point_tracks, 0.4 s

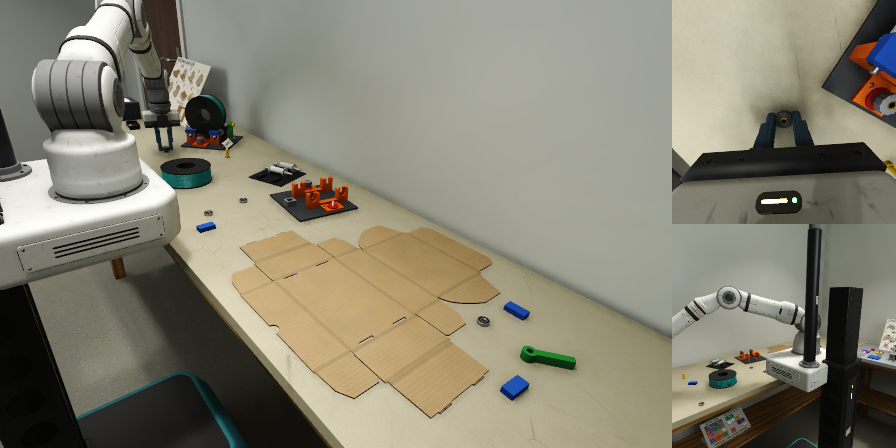R -594 -270 1439, -6 89 46, 90 -16 41, 23. Base. Camera 1294, 5 -89 -46
0: (159.7, 110.6, 1.384)
1: (157.8, 146.0, 1.430)
2: (171.2, 145.0, 1.448)
base: (0.000, 0.000, 0.000)

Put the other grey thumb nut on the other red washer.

0: (160.5, 99.7, 1.360)
1: (162.2, 135.8, 1.411)
2: (168.5, 135.3, 1.419)
